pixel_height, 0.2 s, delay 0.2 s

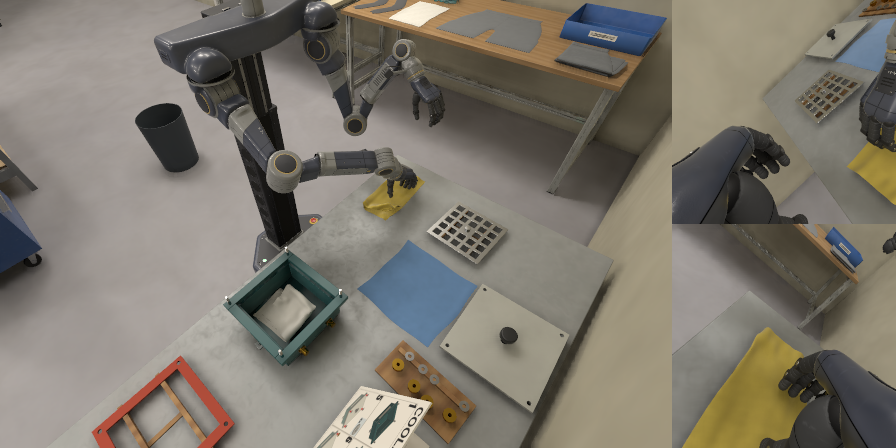R 173 886 907, 0 100 0, 68 0 73, 54, tips 15 12 125, 21 81 125, 4 81 126, -13 82 121, -28 84 109. L 275 716 1076, 9 99 -11, -60 14 79, 55, tips 15 -12 124, 21 -81 126, 4 -81 126, -13 -82 122, -28 -85 109. Base. Camera 916, -4 76 65, 100 5 0

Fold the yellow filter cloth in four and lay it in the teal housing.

R396192011500500500501t500500500i500500501m500500500r500500500l500499500 L424119200500500500501t500500500i500500500m500500500r500500500l500500500 B500500500
